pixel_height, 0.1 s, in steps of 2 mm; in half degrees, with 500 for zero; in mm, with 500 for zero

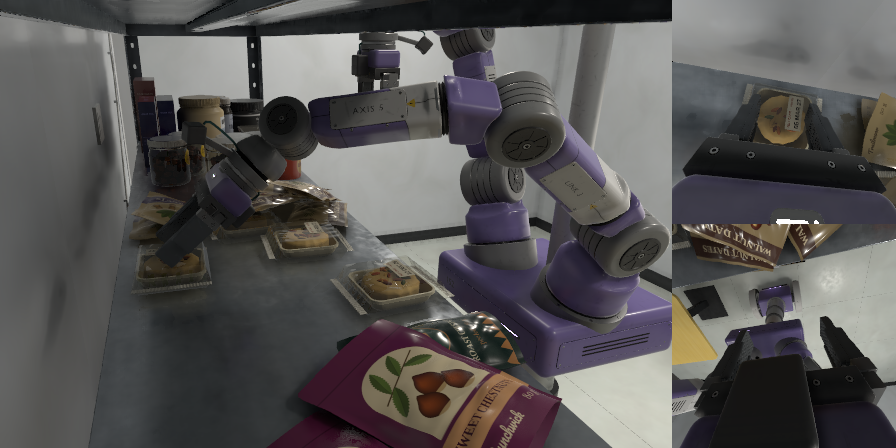R 77 137 984, 0 100 0, -32 0 95, 94. L -222 257 636, -72 65 -23, -31 -1 95, 61. Camera 1549, 0 34 94, 100 -1 0

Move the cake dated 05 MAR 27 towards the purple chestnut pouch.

R375117706 L168257645499498499499
